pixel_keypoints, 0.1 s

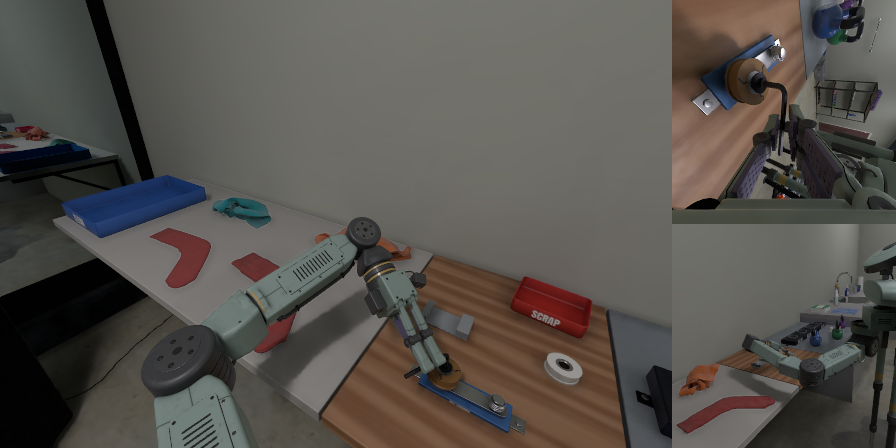R 151 226 502, 41 80 -45, 24 -56 -79, 12. Base. Camera 520, 0 -89 -46

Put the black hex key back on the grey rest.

R553603500586701491591697509 B500500500
